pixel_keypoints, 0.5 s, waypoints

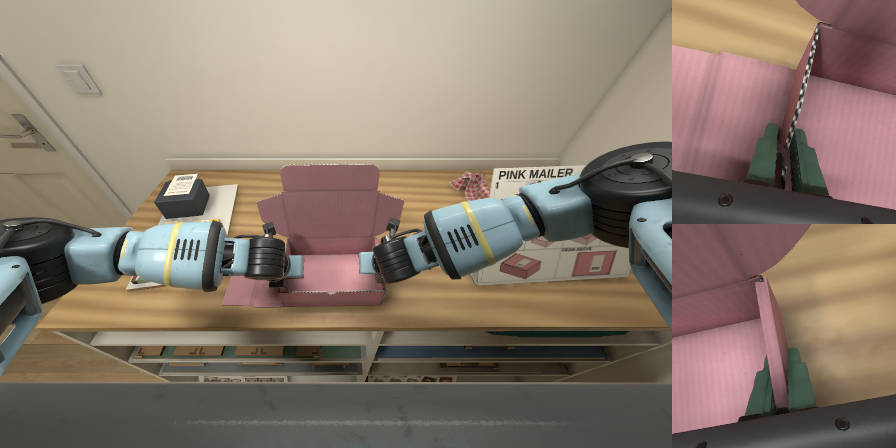R 109 109 639, -1 21 98, 100 -2 1, 8. L -131 130 638, 0 31 95, 100 -1 1, 14. Base. Head 0 46. Camera 568, 0 -70 -72

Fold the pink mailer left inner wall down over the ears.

R549558510535561508542561508 L422503422439545411431544411 B500500500
